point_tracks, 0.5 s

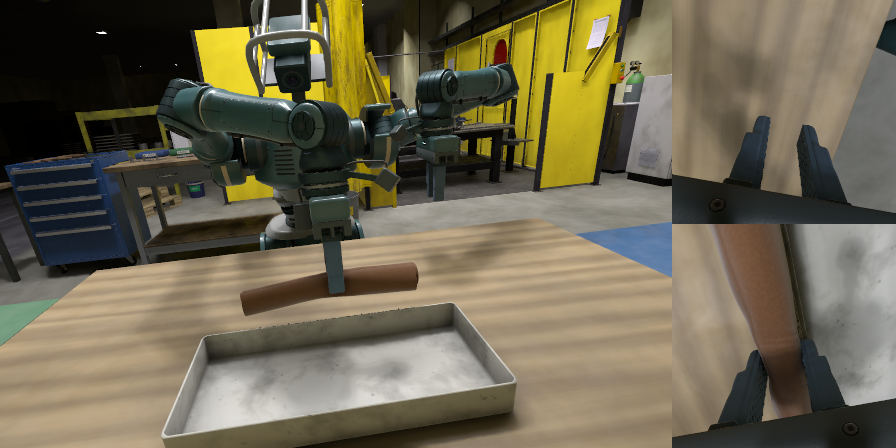R -1 77 469, 10 98 20, 10 19 -98, 29. L 211 -65 705, 9 94 33, -8 -32 94, 25. Base. Camera 1172, -9 -94 -33
0: (325.0, 193.4, 0.445)
1: (332.3, 271.9, 0.493)
2: (335.8, 284.1, 0.445)
10: (435.1, 134.2, 0.666)
11: (430.7, 190.0, 0.726)
12: (438.4, 194.9, 0.684)
base: (0.000, 0.000, 0.000)

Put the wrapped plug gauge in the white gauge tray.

0: (314.9, 240.2, 0.390)
1: (326.0, 335.3, 0.409)
2: (326.9, 342.3, 0.389)
10: (435.0, 134.2, 0.665)
11: (430.7, 190.0, 0.726)
12: (438.3, 195.0, 0.683)
